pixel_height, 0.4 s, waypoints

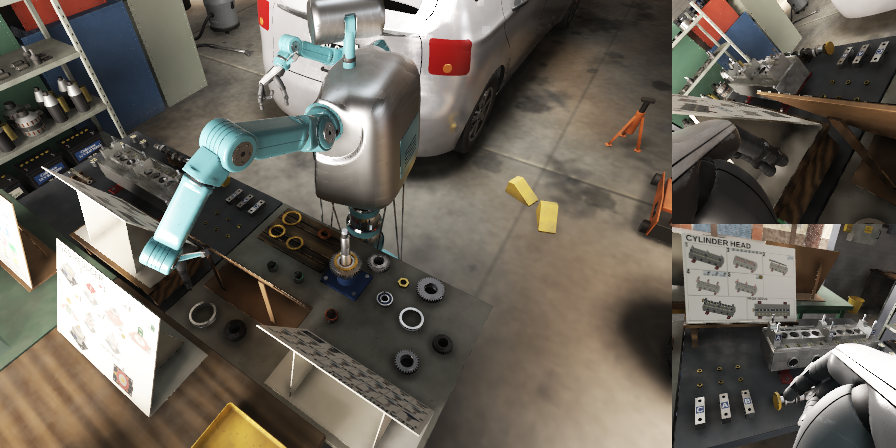R -267 794 1347, 13 87 -48, -97 0 -26, 54, tips 15 0 124, 15 94 125, 6 44 74. L -451 862 632, 0 100 1, 54 1 -84, 96, tips 15 9 124, 24 -101 126, 6 -103 126. Base. Camera 1105, -3 74 68, 100 4 0

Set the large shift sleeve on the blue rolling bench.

R273103311500500500499t500500500i500500500m500500500 L191288167499500500500t500500500i500499500 B500500500
